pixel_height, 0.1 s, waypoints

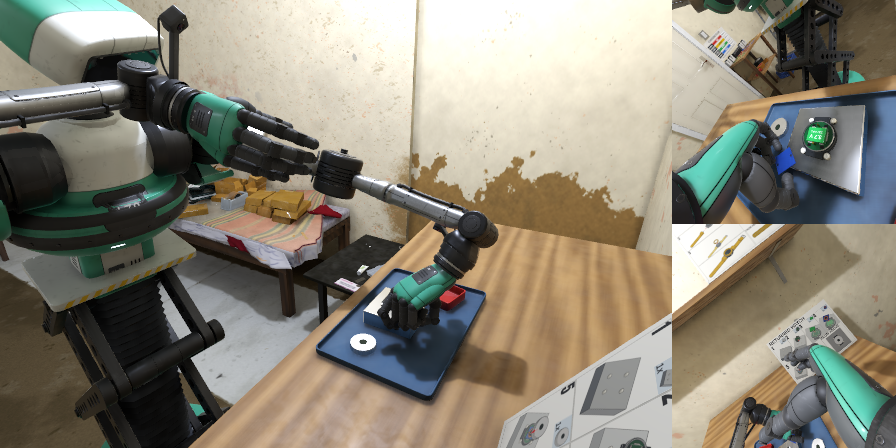R -57 103 540, 87 35 34, 34 6 -94, 96, tips 15 -12 123, 21 106 124, 4 106 125, -13 107 122, -28 104 102. L 123 477 612, -3 100 -5, 98 4 21, 21, tips 16 -22 107, 16 -73 108, 6 -44 74, -10 -40 66, -21 -39 60. Base. Camera 502, -1 39 92, 100 3 0

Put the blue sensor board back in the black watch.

R295136399 L408328025500500500499t500500500i500500500m500500499r500500500l500500500 B500500500
